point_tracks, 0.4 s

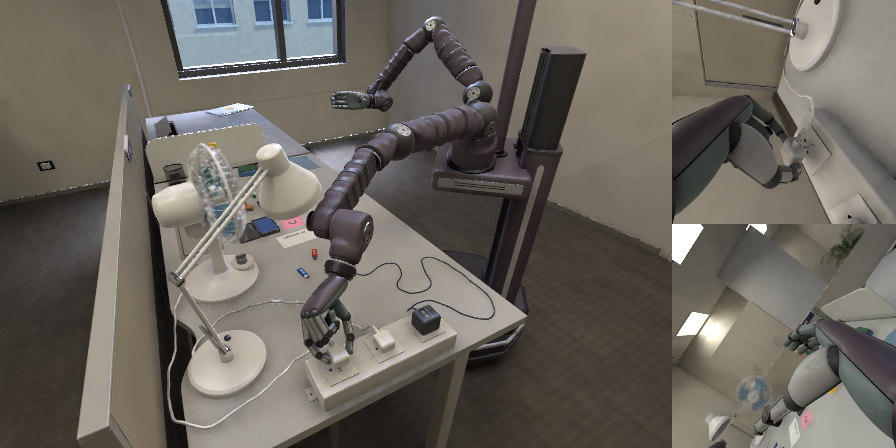R 55 -521 1453, -28 39 -88, -96 -20 21, 114, tips 15 -24 137, 21 109 141, 4 109 141, -13 110 136, -28 111 118. L -1 254 686, 30 95 -6, 91 -27 31, 19, tips 15 -15 140, 15 -61 141, 7 -38 65, -10 -37 58, -23 -35 52. Camera 666, -3 -85 -52
0: (354.8, 95.6, 1.559)
1: (364.0, 99.8, 1.439)
2: (332.9, 95.8, 1.468)
3: (0.015, -0.024, 0.137)
4: (0.021, 0.109, 0.141)
5: (0.004, 0.109, 0.141)
6: (-0.013, 0.110, 0.136)
7: (-0.028, 0.111, 0.118)
10: (316.2, 293.4, 0.693)
11: (343.5, 348.3, 0.692)
12: (325.4, 356.0, 0.680)
13: (0.015, -0.015, 0.140)
14: (0.015, -0.061, 0.141)
15: (0.007, -0.038, 0.065)
16: (-0.010, -0.037, 0.058)
17: (-0.023, -0.035, 0.052)

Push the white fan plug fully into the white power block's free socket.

0: (354.8, 95.7, 1.559)
1: (363.9, 99.8, 1.440)
2: (332.9, 95.7, 1.468)
10: (316.4, 297.1, 0.698)
11: (339.8, 353.3, 0.694)
12: (328.9, 357.9, 0.687)
13: (0.015, -0.029, 0.137)
14: (0.016, -0.047, 0.136)
